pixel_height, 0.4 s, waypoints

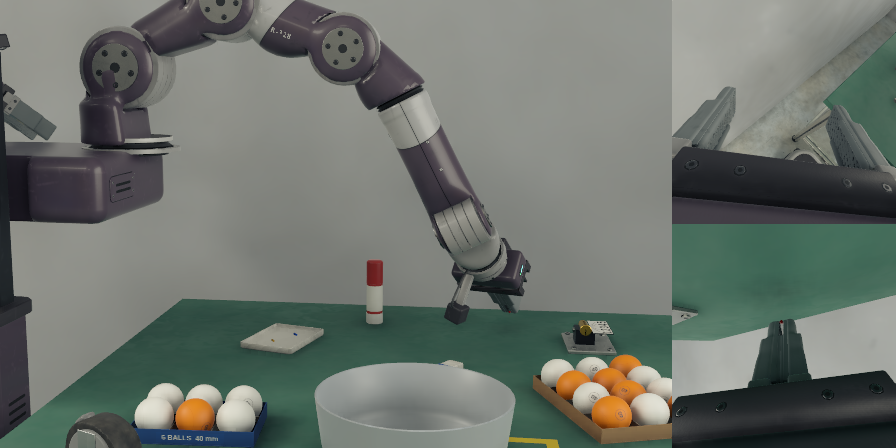R 260 325 1317, 43 62 66, -85 2 53, 2. L -508 83 1554, 69 61 38, 52 -5 -85, 94. Base. Camera 365, 0 16 99, 100 0 0

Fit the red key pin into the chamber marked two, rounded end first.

R522279076470461495503 L037129282500500500500 B500500500
